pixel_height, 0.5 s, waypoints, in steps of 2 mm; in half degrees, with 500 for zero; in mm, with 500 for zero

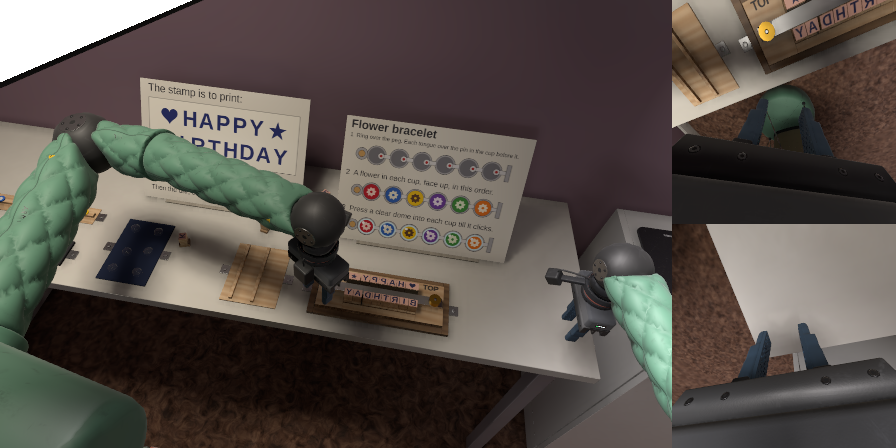R 501 848 434, 0 100 0, 17 0 99, 36. L -13 772 466, -1 100 -1, 70 0 -71, 40. Camera 1724, 2 78 63, 100 -3 0

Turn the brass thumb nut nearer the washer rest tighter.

done
